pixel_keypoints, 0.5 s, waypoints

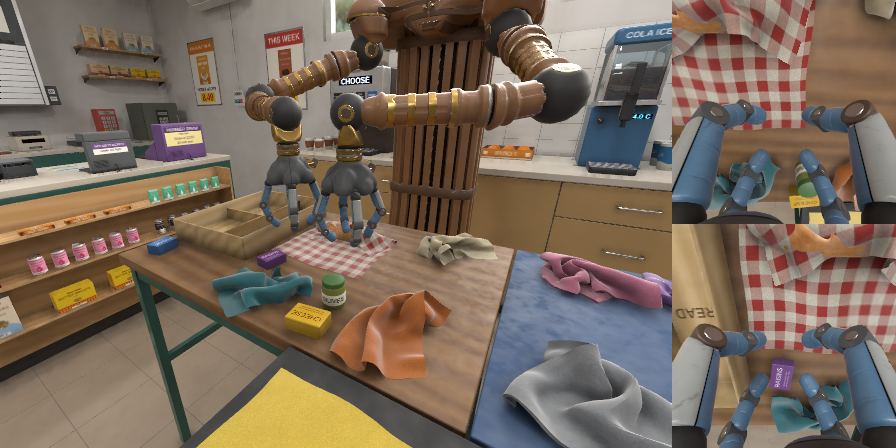R -121 -13 858, 2 93 36, 19 35 -92, 69, tips 0 -44 178, 45 0 179, 0 45 179, -45 0 179. L 35 23 758, 2 93 36, 98 -9 17, 69, tips 0 45 179, 44 0 179, 0 -44 179, -44 0 179. Base. Camera 391, -2 -93 -36

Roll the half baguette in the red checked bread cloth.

R456474538458522539460542533t500500500i499500500m500499500r501500500 L514492535533555533496561532t500500500i500500500m500500500r500500500 B500500500
